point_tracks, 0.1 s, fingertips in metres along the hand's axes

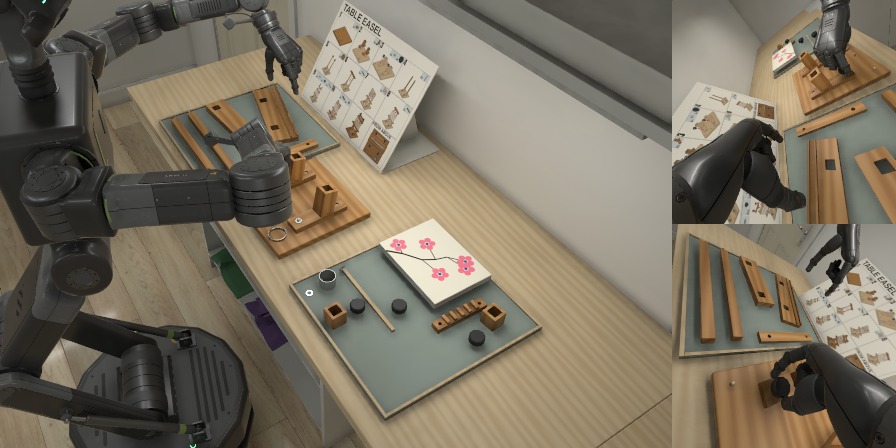R -163 -108 1476, 1 71 70, 20 -69 70, 6, tips -2 32 124, 33 61 125, 7 45 68, -10 41 61, -22 41 55. L -140 -371 1625, 0 72 70, -72 -48 50, 56, tips 15 2 124, 15 -95 125, 6 -44 74, -10 -40 66, -22 -39 60. Base. Camera 1887, 0 -71 -70
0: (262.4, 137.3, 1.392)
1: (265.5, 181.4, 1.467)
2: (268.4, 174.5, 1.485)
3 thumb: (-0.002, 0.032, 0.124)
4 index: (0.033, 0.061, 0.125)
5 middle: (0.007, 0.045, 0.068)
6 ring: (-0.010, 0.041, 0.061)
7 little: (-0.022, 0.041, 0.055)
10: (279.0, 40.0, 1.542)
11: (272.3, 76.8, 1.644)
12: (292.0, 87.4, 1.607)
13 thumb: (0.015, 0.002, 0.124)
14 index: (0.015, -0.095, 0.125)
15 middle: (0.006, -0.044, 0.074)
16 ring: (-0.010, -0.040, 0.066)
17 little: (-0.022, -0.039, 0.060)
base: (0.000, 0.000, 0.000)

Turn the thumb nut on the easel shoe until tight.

0: (262.4, 137.2, 1.392)
1: (265.8, 180.5, 1.469)
2: (268.2, 175.2, 1.483)
3 thumb: (0.006, 0.040, 0.124)
4 index: (0.026, 0.052, 0.123)
7 little: (-0.021, 0.041, 0.055)
10: (279.0, 40.1, 1.542)
11: (272.4, 76.8, 1.644)
12: (292.0, 87.4, 1.607)
13 thumb: (0.016, 0.002, 0.124)
14 index: (0.015, -0.096, 0.125)
15 middle: (0.006, -0.044, 0.075)
16 ring: (-0.010, -0.040, 0.067)
17 little: (-0.020, -0.039, 0.060)
